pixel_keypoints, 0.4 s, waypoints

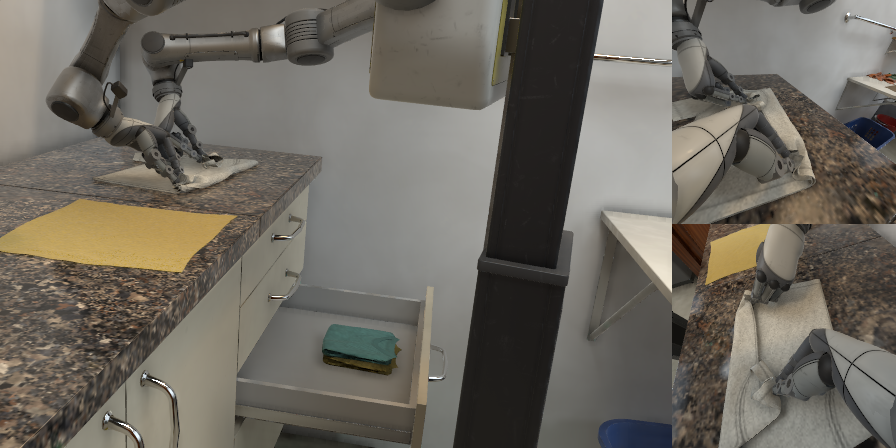R -306 -151 1491, 65 72 23, -52 65 -56, 0, tips 17 42 136, 18 55 136, 7 49 68, -11 46 61. L -308 -90 1299, 55 84 2, -33 24 -91, 0, tips 17 -42 134, 18 -58 135, 7 -49 69, -11 -46 61. Base. Camera 742, 8 -96 -28

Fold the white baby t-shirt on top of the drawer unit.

R323336500367390503356405497t498484498i498522501m500498512r500498509 L306351500334431494345427506t498515500i499484500m500502507r500502510 B500500500
